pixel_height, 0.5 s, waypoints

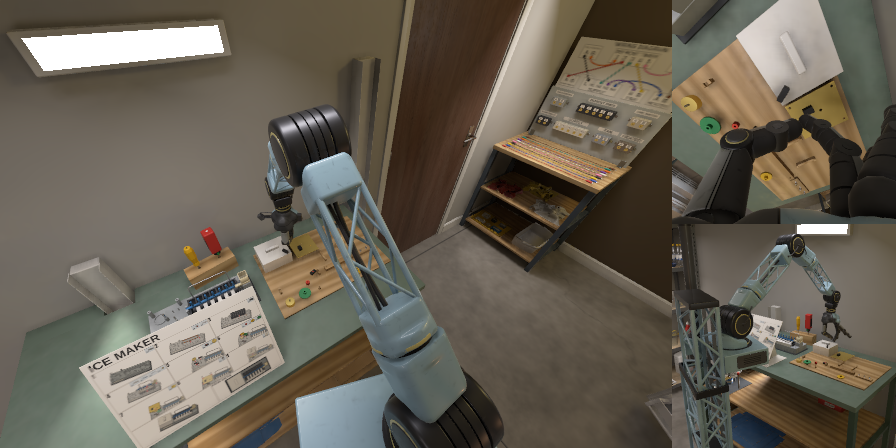R -195 789 731, 0 100 0, 4 0 100, 0, tips 0 11 161, 30 125 156, 0 31 182, -30 127 155. Base. Camera 928, 0 69 73, 100 0 0

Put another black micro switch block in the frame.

R288239142500497501507t500500500m500511500r500501499 B500500500
